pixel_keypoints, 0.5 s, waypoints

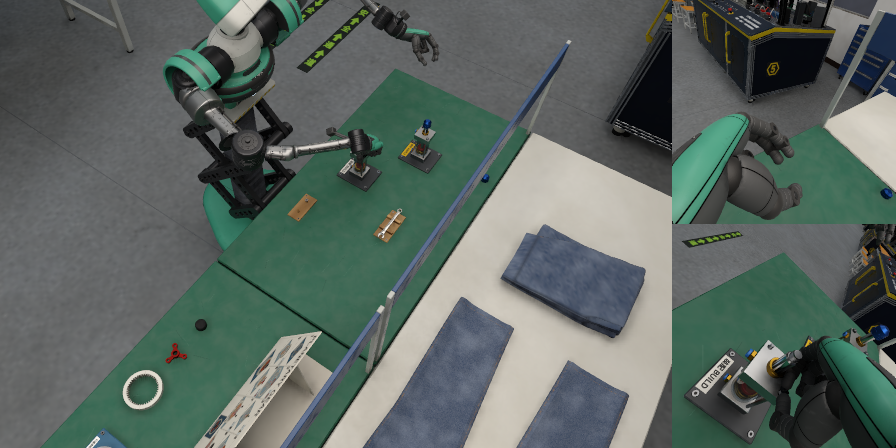R 96 -226 1877, -2 55 84, 47 -74 49, 0, tips 18 35 105, 19 55 106, 6 44 72, -10 40 63, -21 39 57. L 332 -584 1943, 41 88 23, -82 47 -33, 30, tips 15 -24 124, 24 -69 125, 6 -70 125, -10 -40 66, -21 -40 59. Base. Camera 1574, 2 -55 -84

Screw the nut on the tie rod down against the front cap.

R529366500525402501529400499t501510496i502491495m500500494r500500495l500500496 L579206500585259499598249501t499500500i500500500m500500500r500500500l500500500 B500500500
